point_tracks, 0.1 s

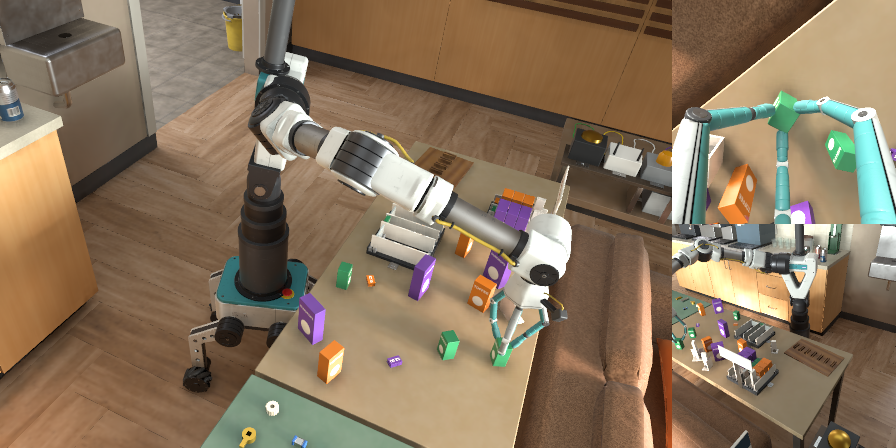R 360 255 1194, -8 78 62, -100 -6 -5, 28, tips 0 -18 198, 19 9 199, -21 9 199. Base. Camera 1781, 8 -77 -63
0: (519.9, 303.8, 1.119)
1: (515.0, 343.1, 1.196)
2: (492.7, 341.9, 1.193)
3: (0.000, -0.018, 0.198)
4: (0.019, 0.009, 0.199)
5: (-0.021, 0.009, 0.199)
base: (0.000, 0.000, 0.000)

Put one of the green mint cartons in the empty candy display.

0: (522.2, 284.7, 1.099)
1: (514.0, 325.5, 1.175)
2: (498.2, 324.3, 1.174)
3: (0.000, -0.010, 0.195)
4: (0.003, 0.002, 0.194)
5: (-0.004, 0.002, 0.194)
